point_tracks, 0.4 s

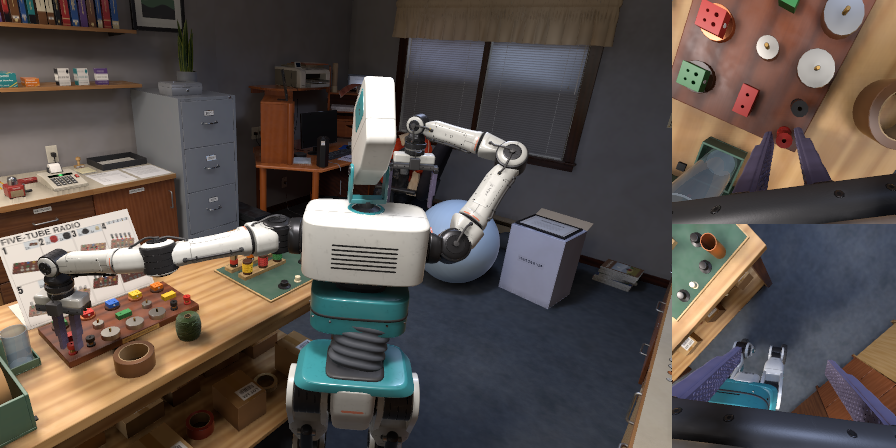R 243 -73 1496, -5 93 37, 100 7 -3, 128. L -749 341 1266, -5 93 37, 99 9 -7, 32. Base. Camera 884, 5 -93 -37
0: (411.8, 166.4, 1.451)
1: (385.4, 199.8, 1.498)
2: (429.7, 202.8, 1.494)
10: (63.3, 307.1, 1.221)
11: (79.4, 344.3, 1.264)
12: (61.9, 342.3, 1.268)
base: (0.000, 0.000, 0.000)

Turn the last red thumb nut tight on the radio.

0: (411.7, 166.4, 1.451)
1: (385.4, 199.8, 1.498)
2: (429.7, 202.8, 1.494)
10: (63.1, 307.0, 1.222)
11: (80.7, 339.5, 1.284)
12: (60.3, 347.0, 1.249)
